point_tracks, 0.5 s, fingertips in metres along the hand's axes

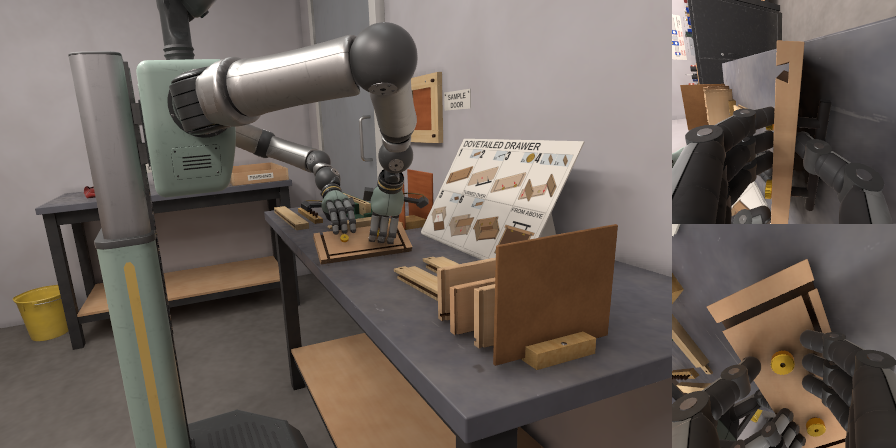R 116 18 1141, -7 72 69, -9 68 -72, 37, tips 0 -30 145, 23 23 146, 0 24 147, -23 23 146. L 20 23 1165, 19 67 -72, -3 74 68, 12, tips 0 16 145, 23 -14 146, 0 -14 146, -23 -13 146. Base. Camera 1141, -7 -97 -22
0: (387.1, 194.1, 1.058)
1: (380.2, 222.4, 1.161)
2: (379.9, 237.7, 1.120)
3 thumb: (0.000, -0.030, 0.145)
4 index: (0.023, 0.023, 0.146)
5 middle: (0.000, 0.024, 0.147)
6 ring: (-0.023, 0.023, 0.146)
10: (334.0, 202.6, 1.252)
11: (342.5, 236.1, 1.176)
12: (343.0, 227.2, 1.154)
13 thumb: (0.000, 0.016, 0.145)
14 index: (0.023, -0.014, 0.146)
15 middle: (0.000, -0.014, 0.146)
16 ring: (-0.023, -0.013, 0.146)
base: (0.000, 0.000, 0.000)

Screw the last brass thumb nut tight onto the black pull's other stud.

0: (387.1, 194.5, 1.062)
1: (380.0, 225.2, 1.158)
2: (379.7, 235.7, 1.130)
3 thumb: (0.000, -0.017, 0.145)
4 index: (0.023, 0.017, 0.147)
5 middle: (0.000, 0.017, 0.147)
6 ring: (-0.023, 0.017, 0.146)
10: (334.1, 202.5, 1.251)
11: (342.6, 234.2, 1.172)
12: (342.9, 228.7, 1.158)
13 thumb: (0.000, -0.004, 0.135)
14 index: (0.023, -0.003, 0.142)
15 middle: (0.000, -0.004, 0.142)
16 ring: (-0.023, -0.002, 0.141)
